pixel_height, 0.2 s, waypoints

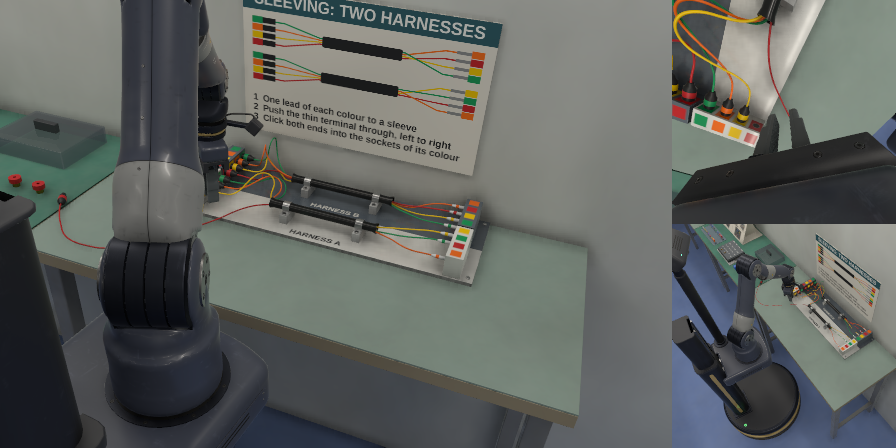R -203 619 1021, 0 100 0, 38 0 -92, 18. Base. Camera 691, 3 55 83, 100 -6 0

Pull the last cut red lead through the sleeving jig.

R209206038500487500500 B500500500
